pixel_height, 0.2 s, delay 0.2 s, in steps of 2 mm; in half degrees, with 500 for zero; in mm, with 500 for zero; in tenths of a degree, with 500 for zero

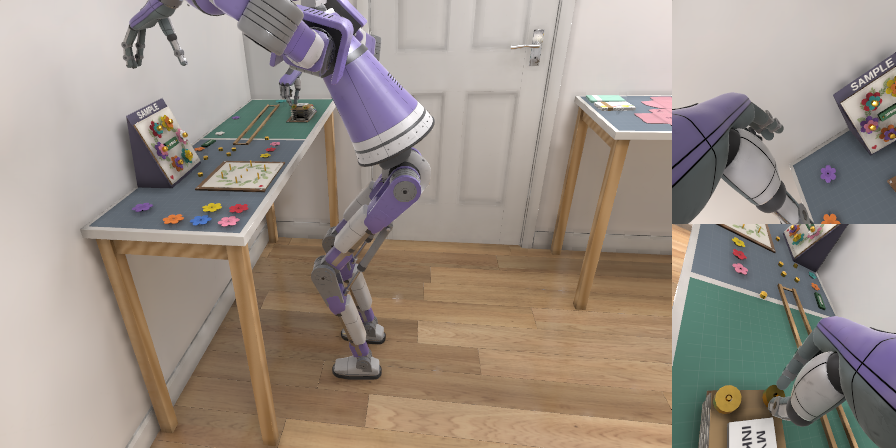R -200 468 1918, 0 100 1, -66 0 -75, 3, tips 15 33 124, 16 59 125, 6 43 75, -10 40 66. L -419 166 1132, 0 100 0, 98 0 -17, 96, tips 15 12 123, 21 -106 124, 4 -106 125, -13 -107 122. Base. Camera 1346, -2 48 88, 100 5 0

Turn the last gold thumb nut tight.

R292102437500602500501t500501500i500501500m500500500r500500500 L158060590500500500500 B500500500
